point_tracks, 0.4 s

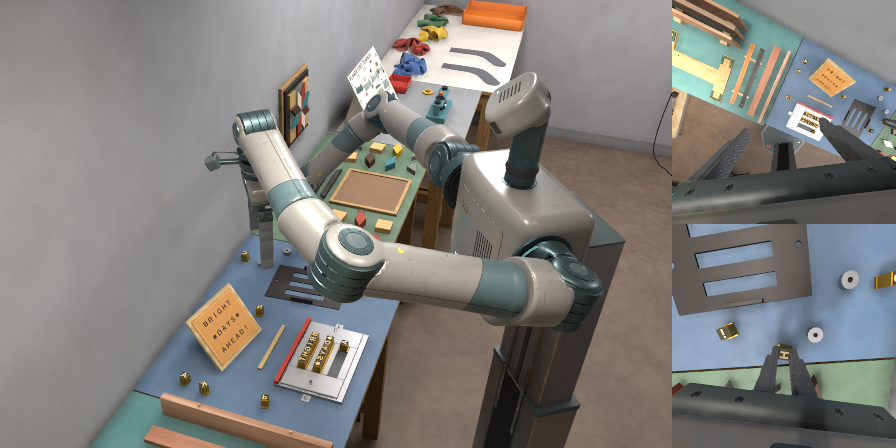R -101 74 2219, -3 82 57, -86 -31 40, 19. L -156 39 1362, -3 82 57, -26 -56 79, 128. Base. Camera 1359, 3 -82 -57
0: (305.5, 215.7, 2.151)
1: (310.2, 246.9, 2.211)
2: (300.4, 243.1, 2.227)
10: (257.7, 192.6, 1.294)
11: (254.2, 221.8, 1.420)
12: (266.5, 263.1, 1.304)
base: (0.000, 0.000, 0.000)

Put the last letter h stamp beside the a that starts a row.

0: (305.4, 213.0, 2.145)
1: (307.9, 243.5, 2.209)
2: (302.9, 241.6, 2.217)
10: (257.6, 192.7, 1.294)
11: (254.0, 221.8, 1.420)
12: (266.4, 263.1, 1.304)
